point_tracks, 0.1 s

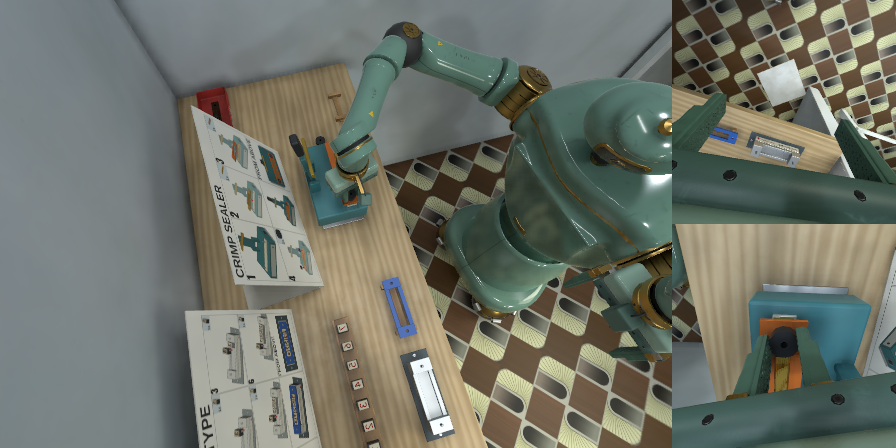R 37 -75 869, 2 37 93, -86 48 -17, 26. L 427 152 576, 2 37 93, 39 85 -35, 110. Base. Camera 876, -2 -37 -93
0: (350.9, 167.6, 0.757)
1: (357.7, 188.3, 0.873)
2: (341.9, 196.9, 0.865)
10: (655.5, 304.3, 0.465)
11: (621.3, 354.4, 0.554)
12: (570.1, 279.5, 0.599)
base: (0.000, 0.000, 0.000)

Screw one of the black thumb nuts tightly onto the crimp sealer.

0: (351.3, 167.5, 0.757)
1: (354.0, 192.0, 0.869)
2: (345.8, 192.5, 0.869)
10: (655.5, 304.0, 0.465)
11: (621.4, 354.2, 0.554)
12: (570.1, 279.3, 0.599)
